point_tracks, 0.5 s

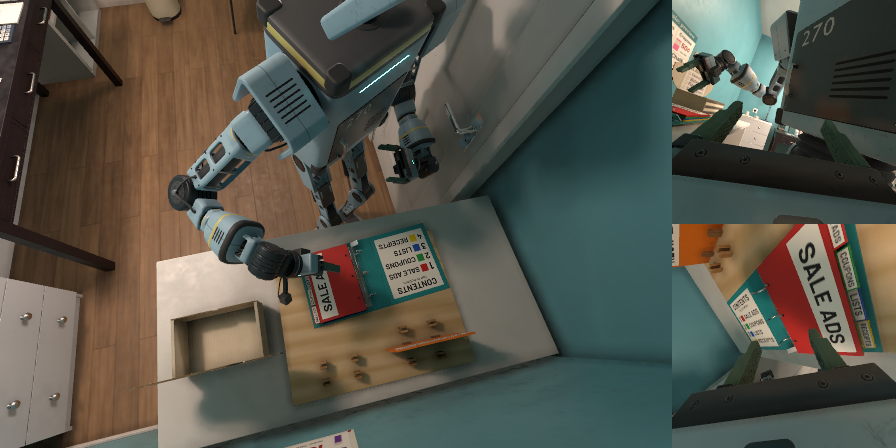R -29 132 857, 63 23 74, -78 22 59, 67. L 170 -207 1025, -82 4 -57, -20 -95 23, 110. Base. Camera 1795, 2 -37 -93
0: (293.7, 264.4, 0.768)
1: (336.6, 267.6, 0.832)
2: (313.5, 271.5, 0.883)
10: (409.5, 164.6, 1.093)
11: (380.8, 144.9, 1.040)
12: (389.9, 179.7, 1.010)
base: (0.000, 0.000, 0.000)

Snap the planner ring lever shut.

0: (332.3, 262.1, 0.749)
1: (362.0, 269.6, 0.841)
2: (333.0, 273.8, 0.867)
10: (409.4, 164.6, 1.093)
11: (380.8, 144.9, 1.040)
12: (389.8, 179.7, 1.011)
